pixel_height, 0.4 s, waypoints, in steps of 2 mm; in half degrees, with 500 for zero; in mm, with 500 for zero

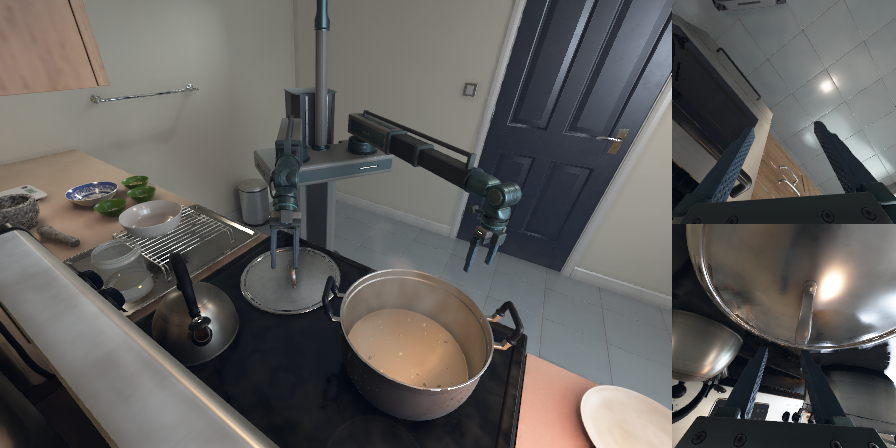R -115 508 613, 5 67 -74, 98 11 17, 44. L 461 588 733, 0 100 0, 90 0 44, 80. Camera 1489, 2 53 85, 100 -4 0

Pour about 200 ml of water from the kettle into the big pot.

R269260503486523520500 L477263450500500500500
